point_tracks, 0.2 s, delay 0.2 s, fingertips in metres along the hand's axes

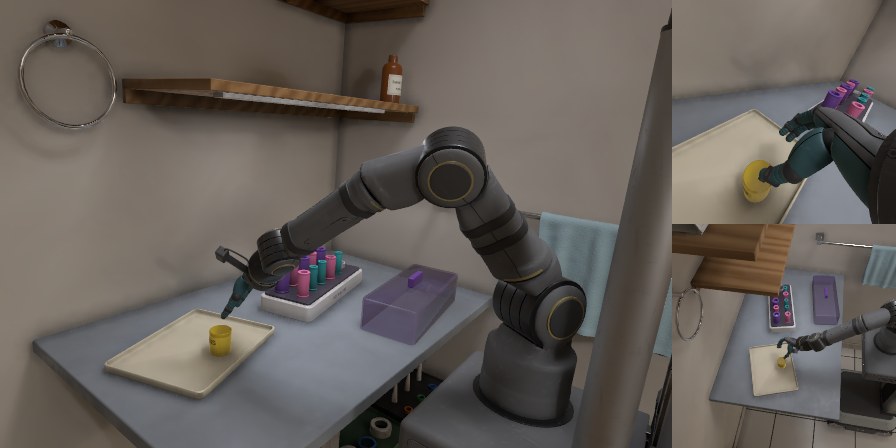R -208 163 878, -58 79 22, 5 -23 97, 52, tips 13 7 105, 18 72 105, 3 72 105. Base. Camera 466, 6 -97 -23
0: (262.8, 258.5, 0.852)
1: (224.5, 312.9, 0.843)
2: (234.8, 298.0, 0.913)
3 thumb: (0.013, 0.007, 0.105)
4 index: (0.018, 0.072, 0.105)
5 middle: (0.003, 0.072, 0.105)
base: (0.000, 0.000, 0.000)

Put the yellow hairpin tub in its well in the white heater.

0: (254.5, 269.8, 0.837)
1: (215.0, 325.5, 0.826)
2: (225.5, 309.2, 0.896)
4 index: (0.018, 0.071, 0.105)
5 middle: (0.003, 0.071, 0.105)
